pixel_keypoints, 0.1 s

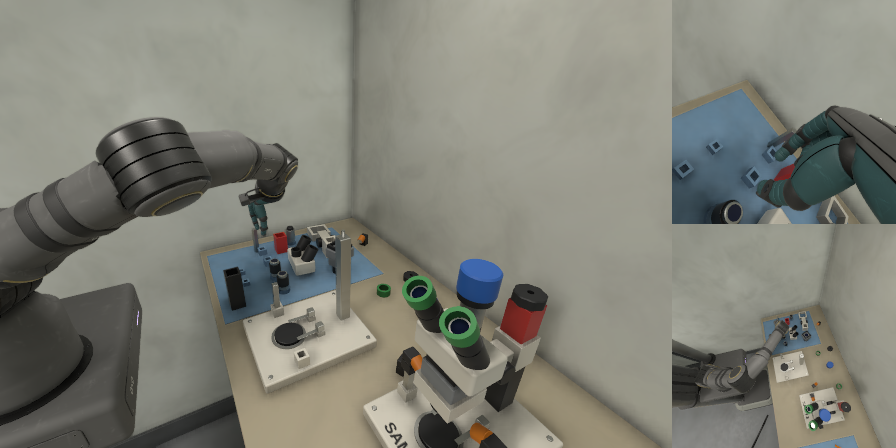R -189 11 793, -1 90 45, -58 -37 73, 14, tips 13 21 105, 13 58 105, 6 37 62. Base. Camera 1284, -1 -90 -44

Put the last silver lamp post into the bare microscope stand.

R415431582424498575417490577t500500500m500500500 B500500500
